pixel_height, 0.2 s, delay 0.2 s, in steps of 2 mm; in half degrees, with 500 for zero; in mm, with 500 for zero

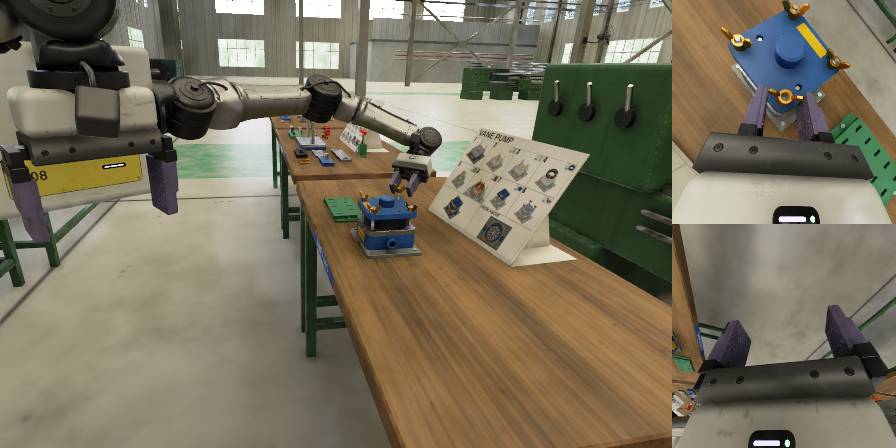R -203 125 349, 0 100 0, -72 0 -70, 94. L 184 303 1073, -45 58 -68, -84 0 55, 38. Camera 1256, 1 36 93, 100 -2 0

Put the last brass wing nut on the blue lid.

R104208566 L400188474498500501491
